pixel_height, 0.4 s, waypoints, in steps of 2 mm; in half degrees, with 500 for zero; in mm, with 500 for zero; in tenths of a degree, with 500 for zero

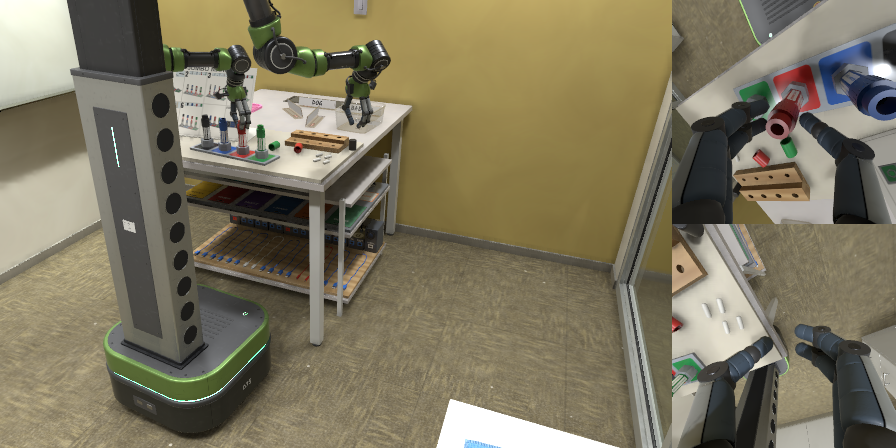R 78 500 1768, 0 100 0, 75 0 -67, 24, tips 0 -21 145, 12 20 147, -12 20 147. L -337 554 1894, 14 97 -20, -56 25 79, 34, tips 0 26 146, 12 -25 147, -12 -25 147. Base. Camera 1437, 1 45 89, 100 -2 0

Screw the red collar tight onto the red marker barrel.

R355121469500500500499t500500500i500500499m500500500 L240124441500385501499t500500500i500500500m500500500 B500500500
